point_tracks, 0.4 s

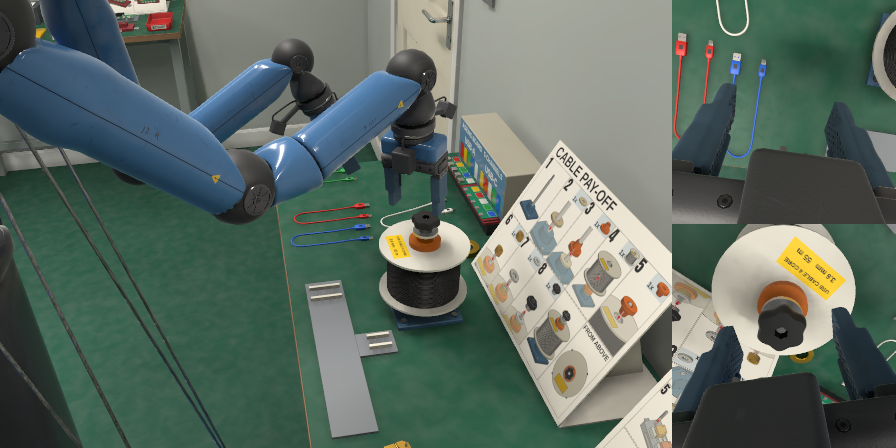R 134 -38 1129, 10 81 57, -84 -24 49, 70. L 24 -131 1321, 45 71 54, 14 53 -83, 70. Base. Camera 1630, -4 -84 -54
0: (412.6, 136.0, 1.060)
1: (440.1, 206.0, 1.107)
2: (391.6, 194.2, 1.150)
10: (318.8, 106.1, 1.256)
11: (350.9, 166.5, 1.283)
12: (343.7, 145.7, 1.358)
base: (0.000, 0.000, 0.000)

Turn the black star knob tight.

0: (383.1, 151.4, 1.027)
1: (421.8, 215.0, 1.082)
2: (370.6, 209.0, 1.122)
10: (318.6, 106.1, 1.256)
11: (350.8, 166.5, 1.283)
12: (343.5, 145.6, 1.358)
